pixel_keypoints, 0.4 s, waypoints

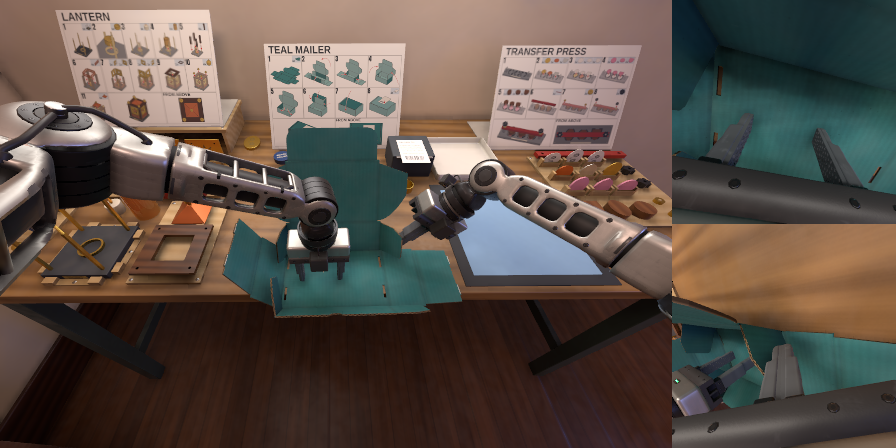R 142 33 598, -62 52 59, 79 38 49, 0. L -32 105 581, 0 67 74, 100 -3 3, 68. Base. Head 3 48. Camera 1336, 0 -67 -74

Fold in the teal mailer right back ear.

R588470489539514484548521489 L482527522506576519462580519 B500500500 E501500
